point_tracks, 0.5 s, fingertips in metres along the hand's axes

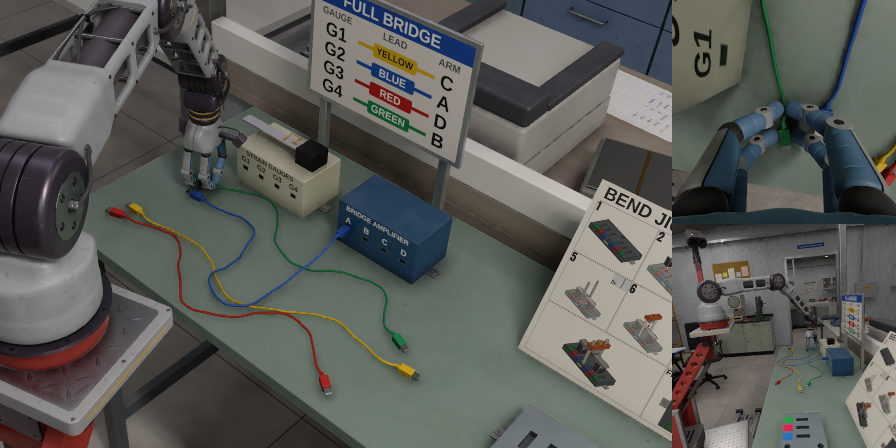R -266 -92 1834, -7 76 64, -37 58 -73, 1, tips 19 -7 147, 18 9 147, -18 15 147, -18 -14 147. Base. Camera 1141, 6 -76 -64
0: (203.4, 129.2, 1.757)
1: (207.2, 175.2, 1.842)
2: (202.4, 180.6, 1.827)
3 thumb: (0.019, -0.007, 0.147)
4 index: (0.018, 0.009, 0.147)
5 middle: (-0.018, 0.015, 0.147)
6 ring: (-0.018, -0.014, 0.147)
base: (0.000, 0.000, 0.000)

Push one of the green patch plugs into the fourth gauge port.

0: (203.4, 129.2, 1.757)
1: (207.1, 175.3, 1.841)
2: (202.5, 180.7, 1.827)
3 thumb: (0.019, 0.002, 0.146)
4 index: (0.018, -0.001, 0.145)
5 middle: (-0.018, 0.010, 0.145)
6 ring: (-0.018, -0.009, 0.145)
